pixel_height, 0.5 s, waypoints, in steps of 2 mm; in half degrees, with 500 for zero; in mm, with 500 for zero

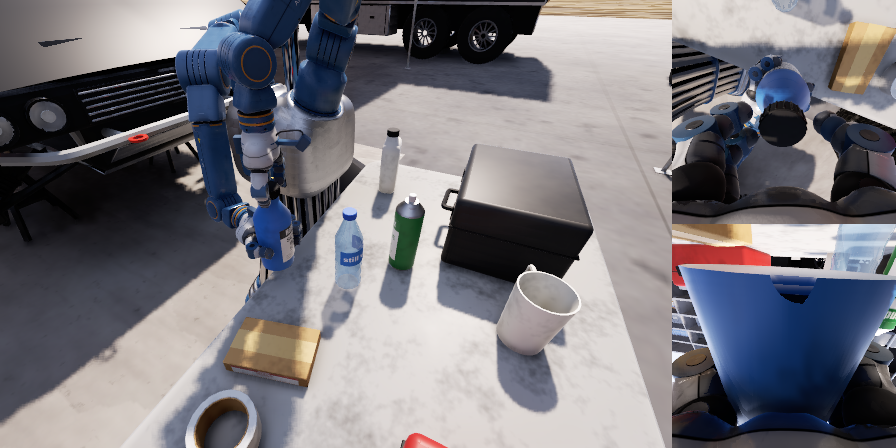R -123 434 498, 76 0 -65, 65 0 76, 55, tips 0 -41 115, 15 35 117, -15 37 117. L -134 298 507, 0 100 0, -1 0 -100, 56, tips 0 40 116, 15 -38 117, -15 -39 117. Camera 1302, 0 61 79, 100 0 0

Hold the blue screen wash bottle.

R280240435500500500485t500519494i500481494m500480494 L267184503500500500484t500491500i500509500m500509500
